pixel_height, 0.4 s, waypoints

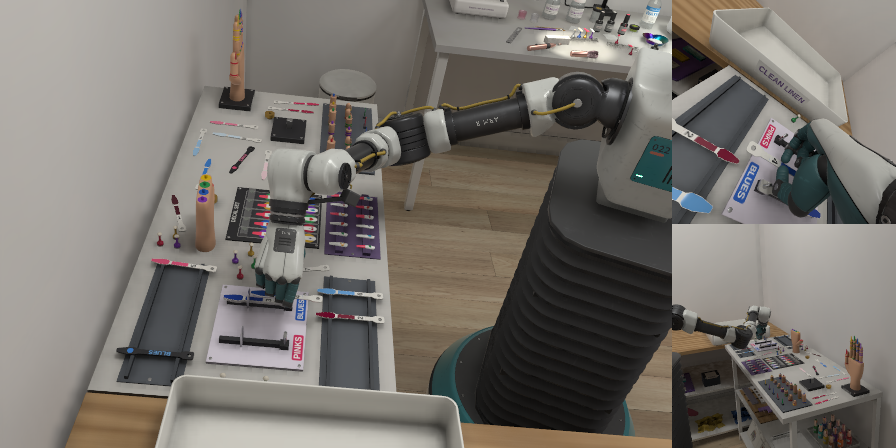R 5 799 777, 1 100 0, -5 0 -100, 0, tips 18 35 107, 19 55 108, 6 44 67, -10 41 60, -21 40 54. Base. Camera 854, 7 63 78, 99 -11 0

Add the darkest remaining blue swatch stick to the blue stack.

R260290047500501500500t500504499i500497498m500500500r500500500l500499500 B500500500
